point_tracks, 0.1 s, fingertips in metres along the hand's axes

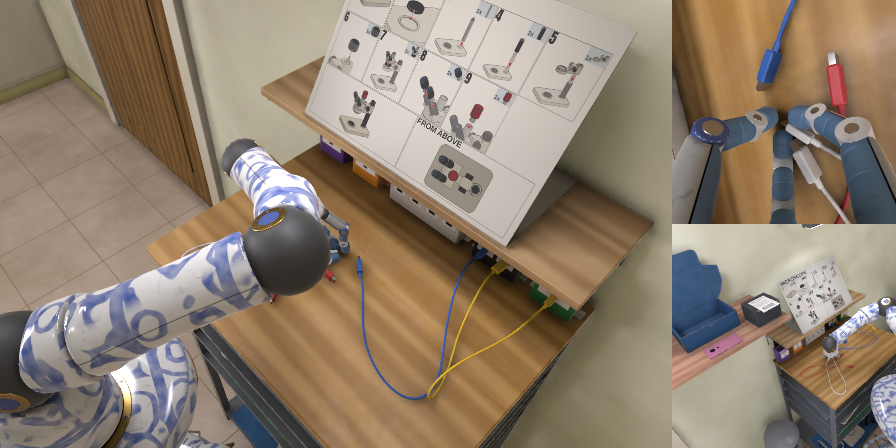R 1 47 1000, 59 59 55, -79 32 52, 12, tips 0 -15 147, 13 5 146, -12 6 146. Camera 1655, 0 -67 -75
0: (295.3, 209.5, 0.934)
1: (342.5, 245.6, 0.991)
2: (328.9, 250.6, 1.008)
3 thumb: (0.000, -0.015, 0.147)
4 index: (0.013, 0.005, 0.146)
5 middle: (-0.012, 0.006, 0.146)

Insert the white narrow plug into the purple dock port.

0: (295.7, 210.6, 0.935)
1: (341.0, 247.3, 0.995)
2: (331.0, 250.9, 1.007)
3 thumb: (0.000, -0.009, 0.146)
4 index: (0.008, 0.004, 0.146)
5 middle: (-0.009, 0.006, 0.147)
